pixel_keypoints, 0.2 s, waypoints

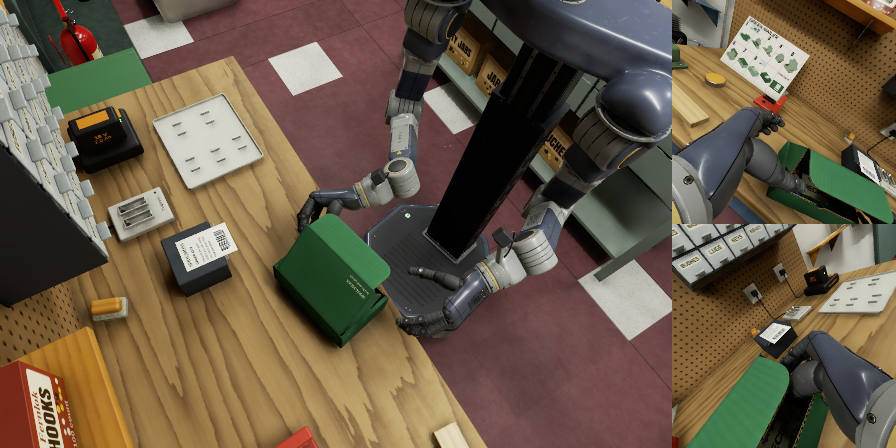R -62 23 1013, -50 86 -3, -85 -49 20, 0, tips 16 39 124, 19 52 125, 4 52 125, -12 51 120, -28 51 110. L 137 136 889, -89 -2 46, 26 -85 46, 90, tips 15 6 125, 21 -99 125, 3 -100 125, -13 -100 121, -28 -100 105. Base. Camera 1899, 5 -47 -88

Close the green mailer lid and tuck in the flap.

R498445502474520503466513503t503525488i500483492m501492496r500501500l498498499 L622627476570568486550641491t500499499i500500500m500500500r500500500l500501500 B500500500
